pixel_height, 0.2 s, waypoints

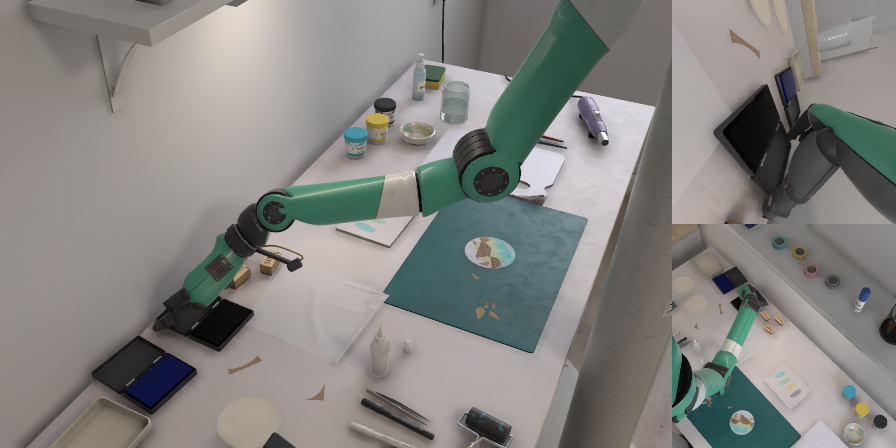R -291 948 1011, -59 74 32, -48 -1 -88, 76, tips 21 -9 153, 22 121 155, 8 54 90. Camera 967, 0 60 80, 100 0 0

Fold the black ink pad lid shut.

R182297034500500500497t500503501i500502499m500500500
